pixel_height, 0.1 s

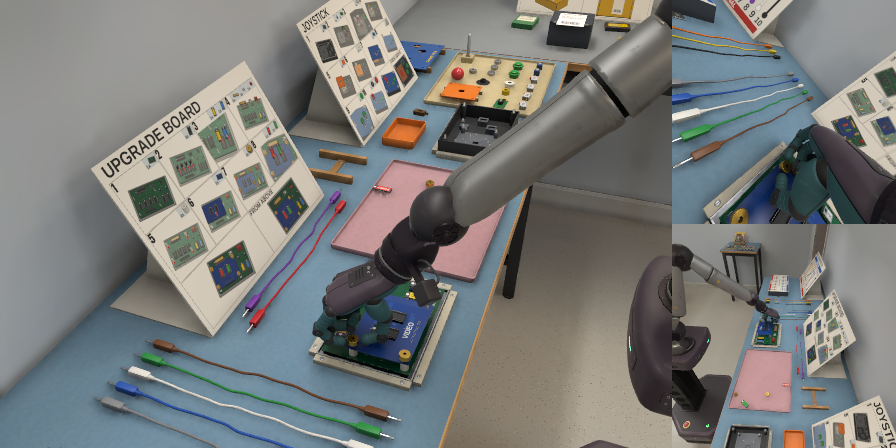R 7 666 653, 1 100 1, -100 1 -1, 10, tips 17 29 106, 18 65 108, 7 44 73, -10 40 65, -22 40 58. Base. Camera 693, -2 57 82, 100 3 0

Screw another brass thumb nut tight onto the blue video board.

R352343029499463500499t500500500i500499500m500500500r500500501l500500501 B500500500
